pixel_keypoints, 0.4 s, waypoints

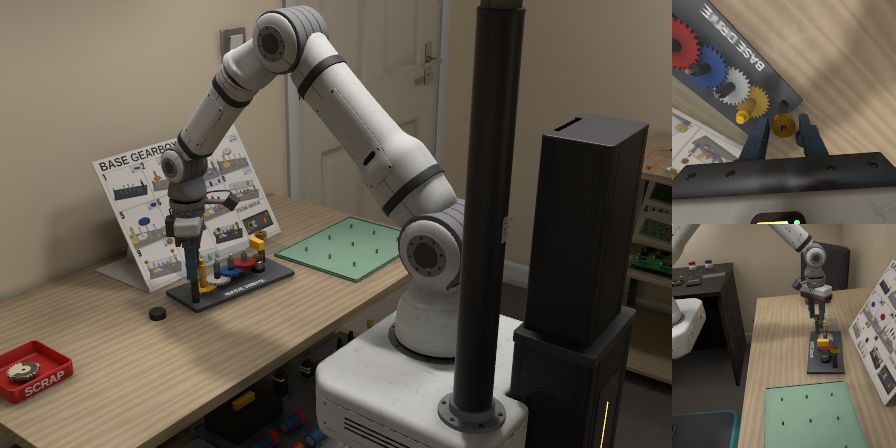R -286 91 1552, 1 93 37, 8 37 -93, 35. Base. Camera 1511, 0 -93 -37

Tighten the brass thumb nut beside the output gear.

R353483500348561492368570508 B500500500
